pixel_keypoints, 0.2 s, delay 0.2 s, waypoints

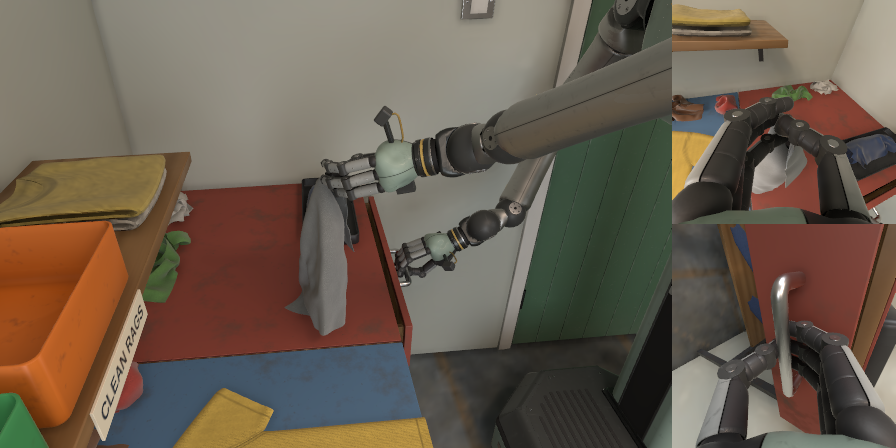R 171 117 1288, -84 49 24, -54 -68 -49, 0, tips 0 -7 143, 23 4 144, 0 5 145, -23 5 144. L -5 -83 841, -91 13 39, 27 -53 80, 0, tips 0 3 142, 23 1 143, 0 -14 148, -23 1 143. Base. Camera 1511, -3 -84 -54

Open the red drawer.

R617532499577569500573562500t500521488i500493496m500492497r500494497 L565406500498422500496430500t500491495i500500500m500514495r500500500 B500500500
